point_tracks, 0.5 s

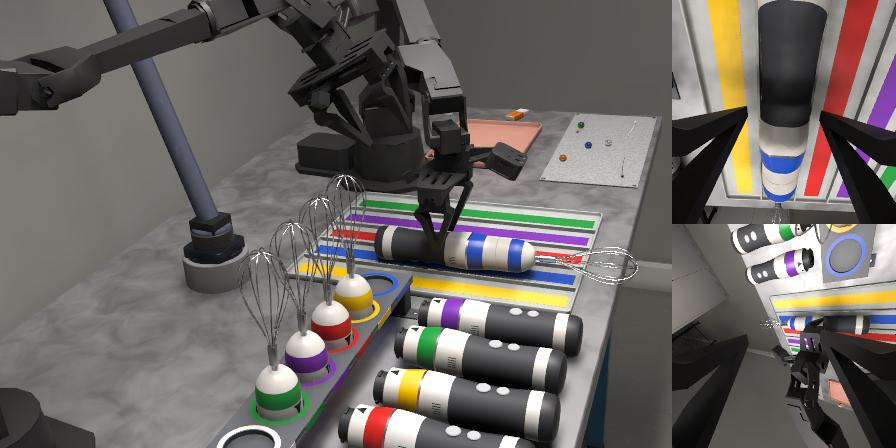R 60 -117 1009, 62 69 36, -66 22 72, 66. L 161 14 1220, 7 91 41, 39 -41 82, 66. Camera 588, -8 -91 -41
0: (322.2, 50.2, 0.966)
1: (410.2, 115.2, 0.978)
2: (360.3, 136.8, 1.040)
10: (443.3, 155.4, 1.171)
11: (452.6, 220.6, 1.256)
12: (435.9, 245.0, 1.185)

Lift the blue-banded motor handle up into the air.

0: (313.9, 48.4, 0.963)
1: (407.4, 103.0, 0.986)
2: (354.6, 134.1, 1.037)
10: (445.0, 173.3, 1.183)
11: (453.5, 236.6, 1.268)
12: (437.6, 261.8, 1.197)
